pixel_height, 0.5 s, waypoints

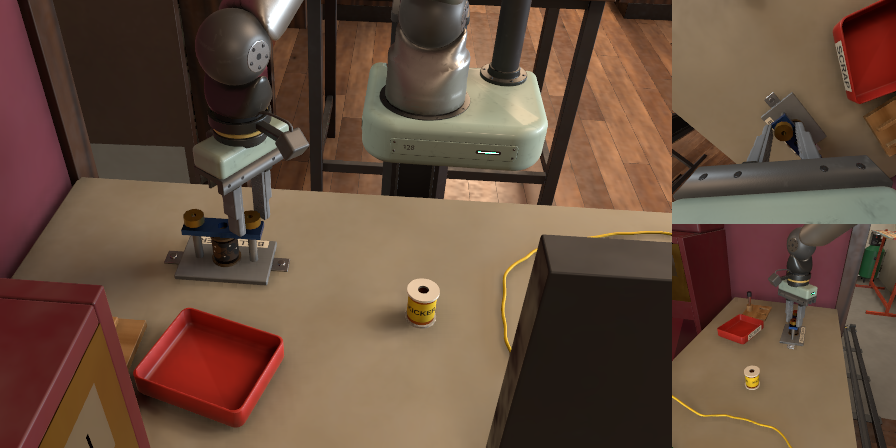R -103 521 656, 0 100 0, -63 0 -77, 32. Camera 601, 0 63 78, 100 -1 0

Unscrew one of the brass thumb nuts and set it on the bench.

R249215080500522500468
